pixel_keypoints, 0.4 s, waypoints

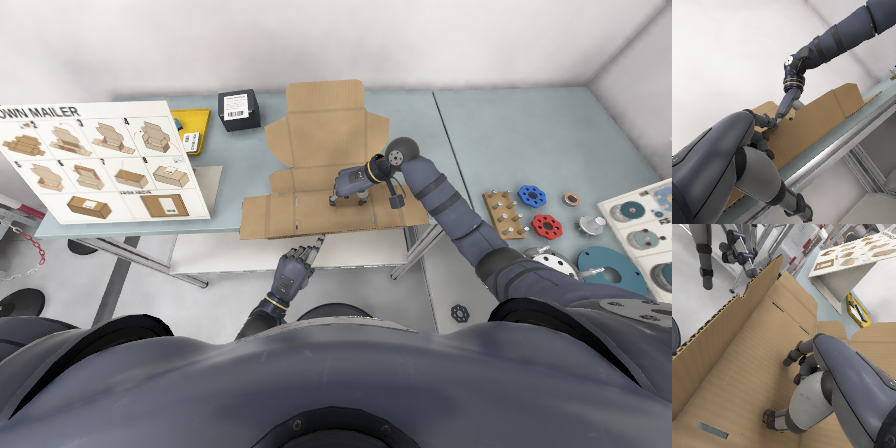R 32 -61 676, -4 37 93, -100 4 -6, 42, tips 15 8 124, 15 86 125, 6 43 75, -10 40 66, -21 39 60. L -51 82 611, 41 -42 81, -27 79 55, 75, tips 15 13 123, 15 -112 121, 6 -44 74, -10 -40 66, -22 -39 59. Base. Head -2 64. Camera 1449, 0 -44 -90

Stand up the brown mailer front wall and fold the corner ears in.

R515440531517473525502473524t504504501m500500500r500500500l500500501 L420582443447584448462544494t501499500i499507503m500500500r500500500l500500500 B500500500
